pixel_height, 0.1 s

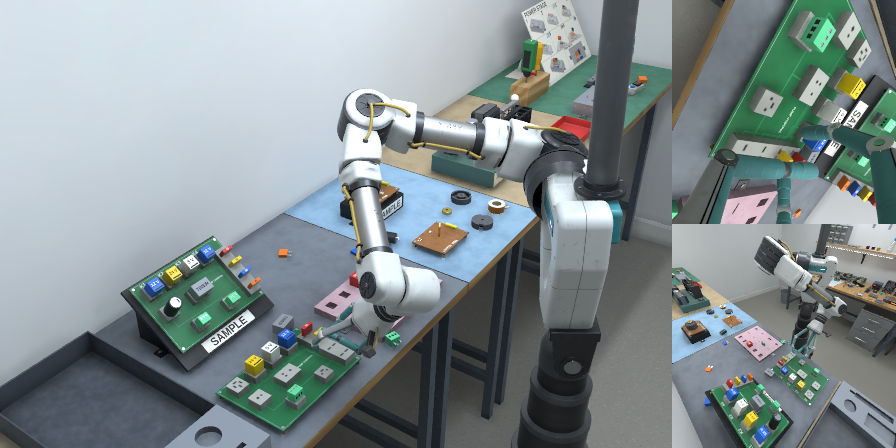R -33 1039 1242, -54 75 39, -61 -66 44, 47, tips 0 31 177, 25 14 200, -25 14 200. Base. Camera 1118, -1 52 86, 100 2 0

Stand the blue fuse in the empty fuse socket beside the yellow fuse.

R332325079495506494501t500500500i501500501m499499501
